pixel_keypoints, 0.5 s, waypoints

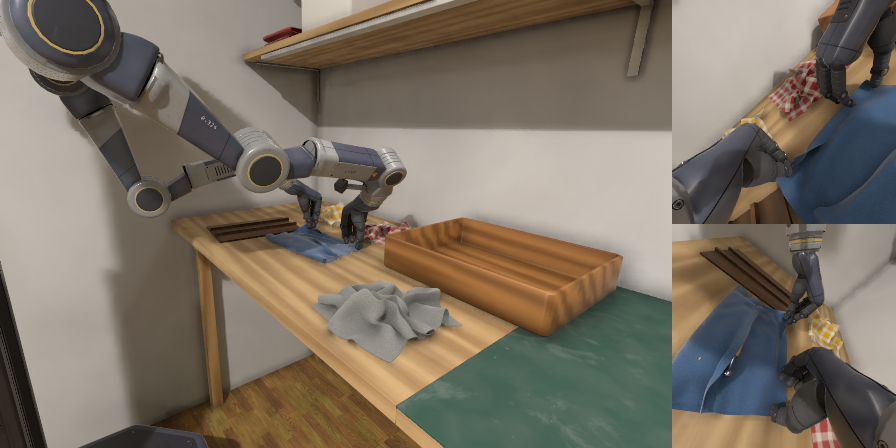R 45 45 942, -2 96 28, -45 -26 85, 33, tips 15 22 124, 21 71 126, 4 70 125, -13 71 122, -28 73 109. L -76 0 1062, 4 96 28, -88 16 -44, 0, tips 13 -44 125, 16 -56 127, 2 -47 126, -13 -47 122, -28 -48 110. Base. Camera 1070, 1 -96 -27

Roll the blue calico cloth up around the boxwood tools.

R517458507517527517511521500t500507500i500488500m500489500r500488500l500490500 L471439500t506467485i503520492m503508496r500499500l500500500 B500500500
